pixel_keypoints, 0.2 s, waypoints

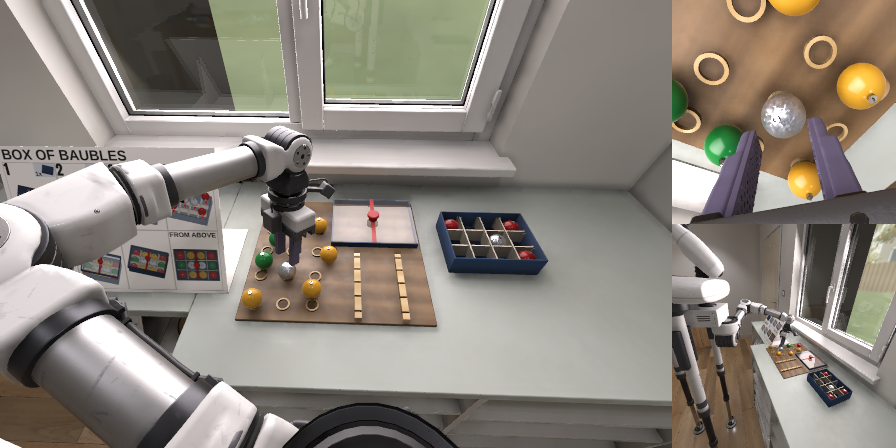R -101 61 620, -9 82 56, 70 45 -55, 36. Base. Head 16 45. Camera 560, 0 -71 -71

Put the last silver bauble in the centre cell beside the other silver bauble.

R458458539446530508460546511 B500500500
